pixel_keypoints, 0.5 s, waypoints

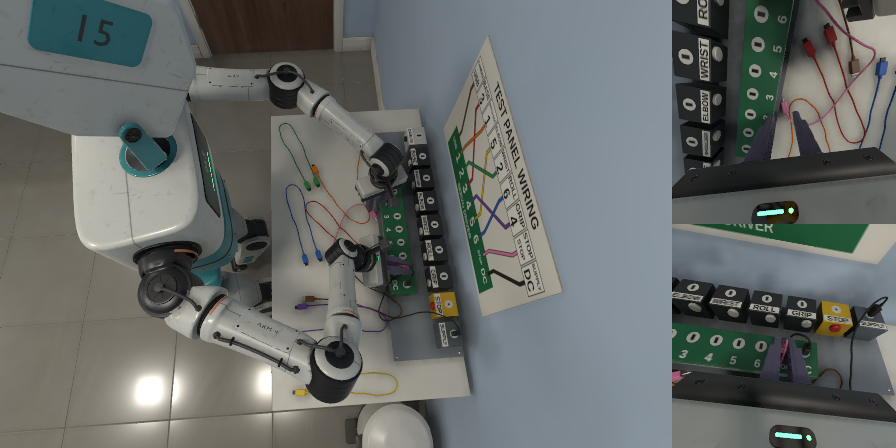R 198 125 1029, 72 20 66, 7 93 -36, 11. L 119 -59 1088, 0 35 94, -92 37 -14, 33. Base. Camera 1069, 1 -36 -93

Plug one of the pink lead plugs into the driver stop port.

R541556498568559498569569502 L544443501530474501546464501 B500500500
